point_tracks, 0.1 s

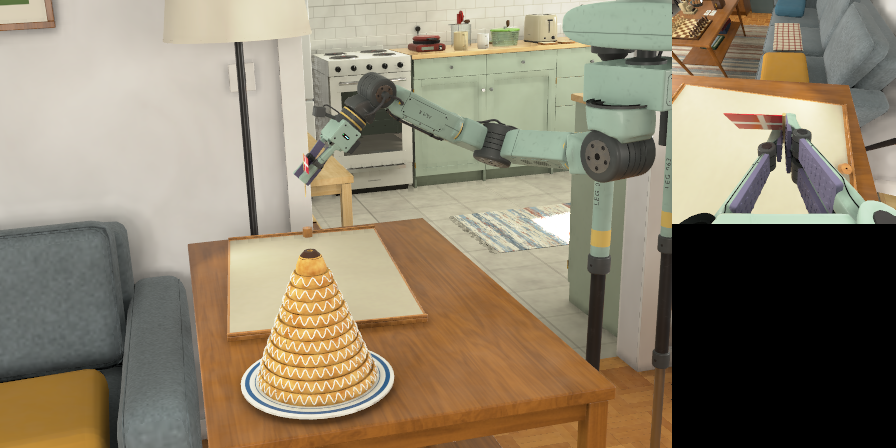R -67 -109 1778, -64 76 4, -27 -28 92, 1. Base. Camera 614, -5 -96 -29
0: (339.4, 132.6, 1.773)
1: (306.0, 175.1, 1.768)
2: (303.7, 173.0, 1.788)
base: (0.000, 0.000, 0.000)

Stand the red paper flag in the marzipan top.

0: (339.6, 127.2, 1.723)
1: (305.6, 171.0, 1.714)
2: (303.0, 169.1, 1.732)
